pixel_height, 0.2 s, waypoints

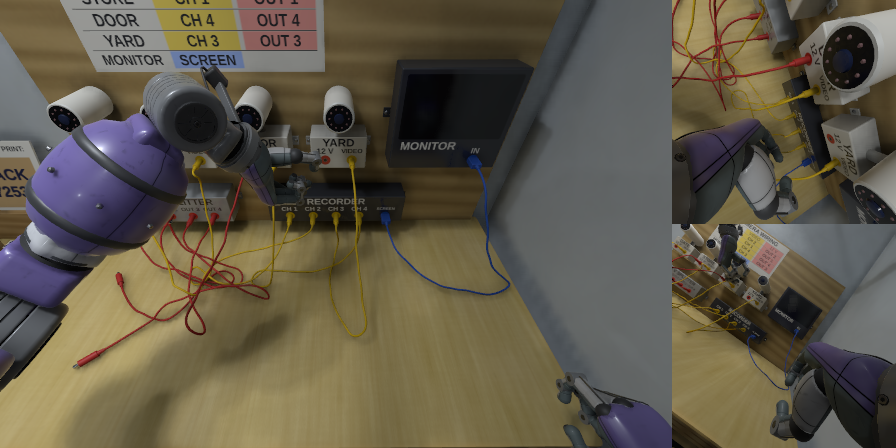R 299 434 108, -5 82 57, -7 -57 82, 12, tips 17 28 107, 17 67 108, 6 43 74, -10 40 66. L -32 264 406, 88 29 37, 37 -92 -16, 13, tips 17 -27 107, 17 -67 108, 6 -43 73, -10 -40 65. Base. Head 0 43. Camera 515, 0 68 74, 100 0 0

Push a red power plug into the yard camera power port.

R562410082500500500500t500500500i500500500m500500500r500500500 L297189242521517515501i500500500m500500501r500500501
